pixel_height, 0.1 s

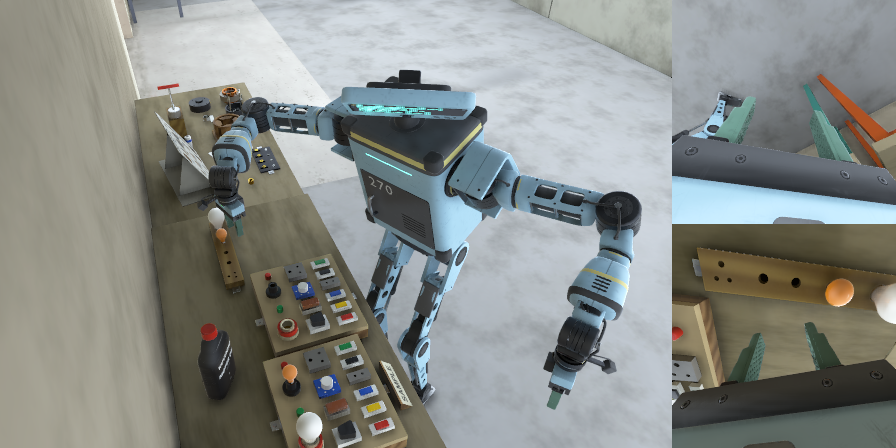R -360 1122 1373, 4 100 3, -64 0 77, 51. L 516 1151 755, 0 100 -1, -51 0 -86, 68. Base. Camera 1258, -1 63 78, 100 2 0

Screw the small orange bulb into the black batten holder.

R225224126499495502500 L555391107500500500500 B500500500
